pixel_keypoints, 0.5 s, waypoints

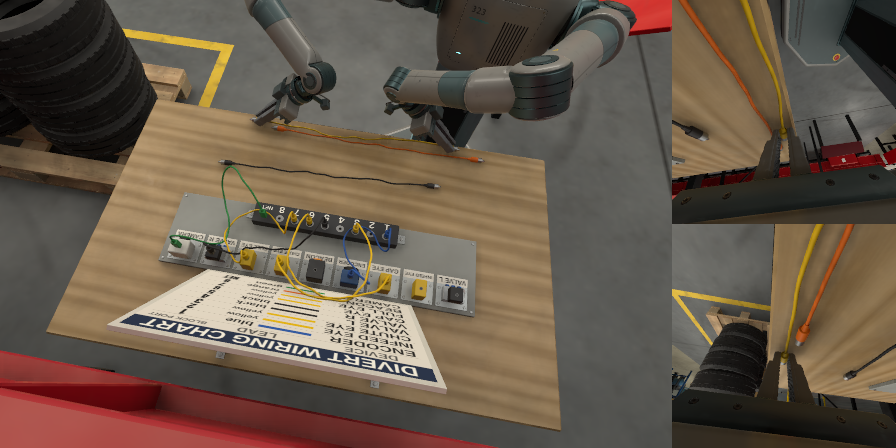R -226 -316 1105, -71 19 68, -14 90 -41, 13. L 333 -230 1082, 66 45 60, 24 -88 40, 13. Base. Camera 1773, 2 -40 -92

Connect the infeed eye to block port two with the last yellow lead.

R446284328439318369435325374 L618328315619366362621375365 B500500500
